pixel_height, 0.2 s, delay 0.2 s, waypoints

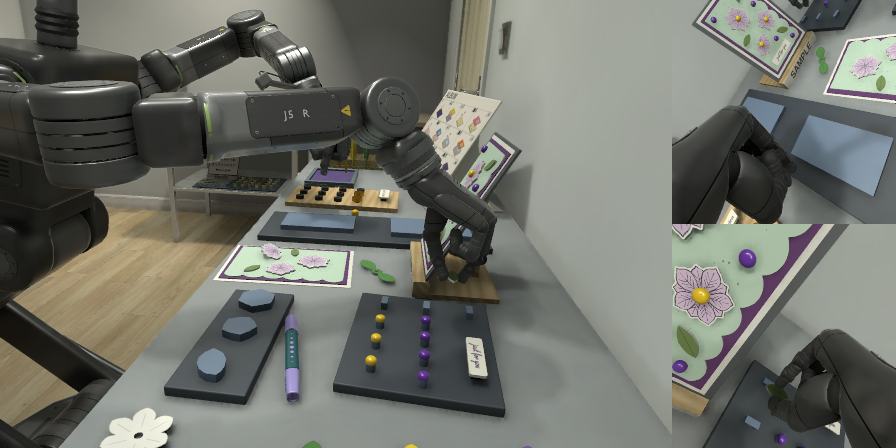R 159 254 566, 0 100 -1, 99 0 -17, 3, tips 15 33 124, 16 58 126, 7 44 67, -10 41 60, -21 40 54. L -16 212 963, 0 100 -1, -74 0 67, 0, tips 21 -44 80, 18 -46 124, 7 -44 75, -10 -40 66, -22 -39 60. Base. Camera 325, 1 32 95, 100 -3 0

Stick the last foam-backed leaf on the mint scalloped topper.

R384259072501481500497t500507499i501494498m500500500r500500500l501499501 L324168113t500499500i500498501m500500500r501500500l500500500 B500501500
